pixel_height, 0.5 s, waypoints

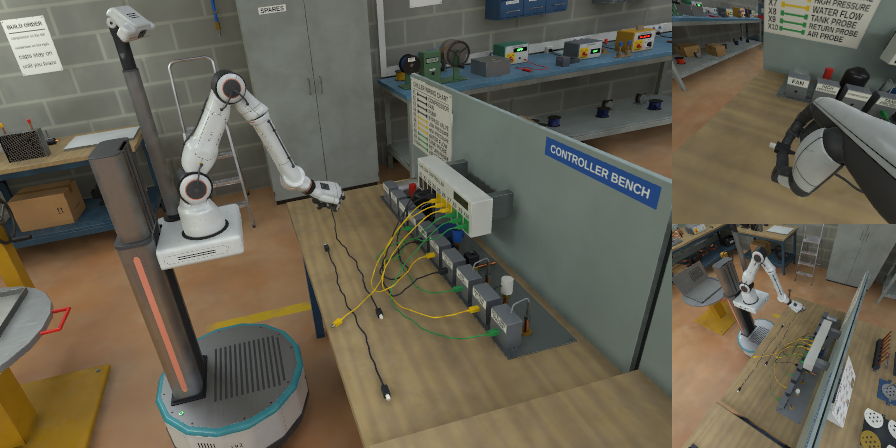R -122 871 1794, -4 89 45, 99 -4 17, 2, tips 26 50 154, 25 83 156, 9 65 88, -15 61 78, -32 60 71. Base. Camera 912, -5 47 88, 99 11 0

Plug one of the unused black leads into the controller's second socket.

R332189132509527475498t502516492i503485491m500499501r500500500l501500500 B500500500
